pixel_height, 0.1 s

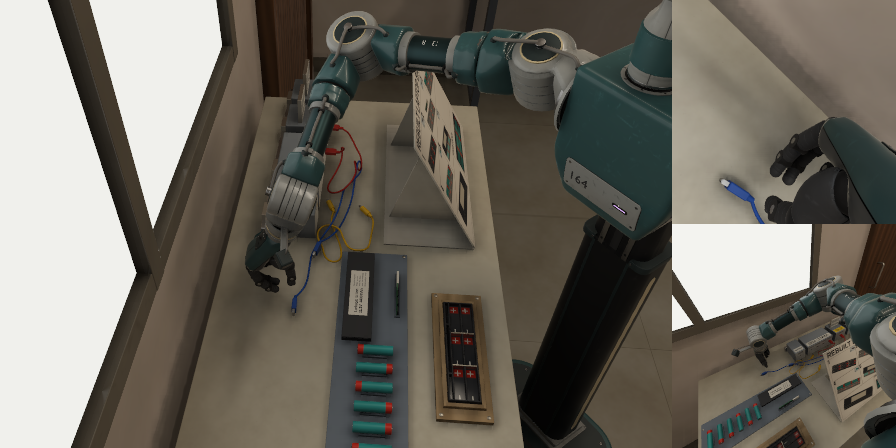R -97 963 795, 35 93 7, -93 35 6, 17, tips 15 31 124, 24 63 125, 6 63 125, -10 40 66, -21 39 60. Base. Camera 1012, 0 71 70, 100 -1 0

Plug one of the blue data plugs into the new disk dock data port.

R281282045500500500499t500501500i500500500r500500500l500500500 B500500500
